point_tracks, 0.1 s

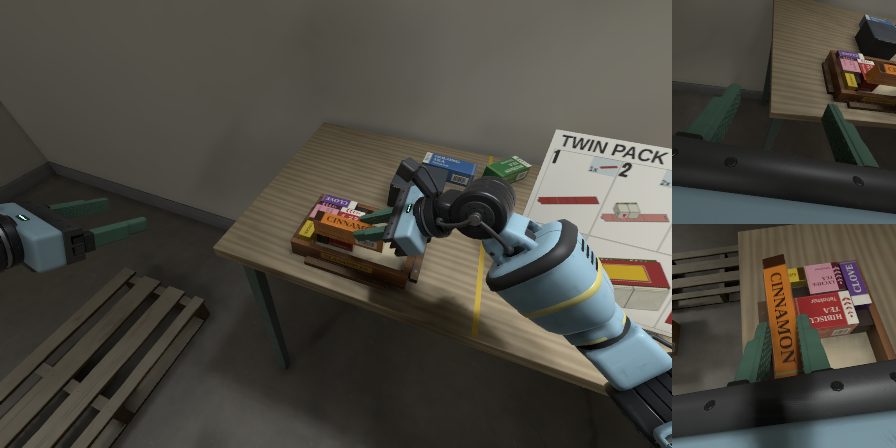R 52 7 557, -71 14 69, 37 -76 54, 26. L -333 -13 466, 44 -26 86, 88 34 -34, 81. Base. Head 0 46. Camera 527, 0 -70 -72
0: (423.3, 216.3, 0.475)
1: (359.3, 236.4, 0.545)
2: (367.4, 217.2, 0.570)
10: (10.4, 238.2, 0.363)
11: (138.4, 225.7, 0.449)
12: (96.6, 203.7, 0.483)
base: (0.000, 0.000, 0.000)
head: (0.001, 0.802)

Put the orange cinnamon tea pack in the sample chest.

0: (418.0, 226.1, 0.470)
1: (355.6, 241.6, 0.546)
2: (363.3, 222.0, 0.566)
10: (10.4, 238.2, 0.363)
11: (138.5, 225.7, 0.449)
12: (96.6, 203.6, 0.483)
head: (-0.002, 0.802)
